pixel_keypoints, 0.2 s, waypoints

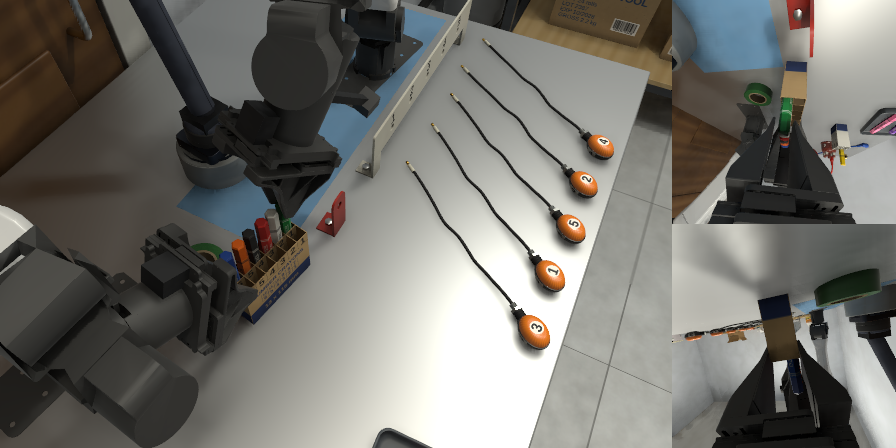R -106 69 577, 58 -39 72, -79 -50 36, 34. L -55 -24 580, -40 78 49, 65 62 -44, 23. Camera 571, -2 -58 -82

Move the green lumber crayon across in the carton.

R307688500418614501385576498 L493300480459469483437437480
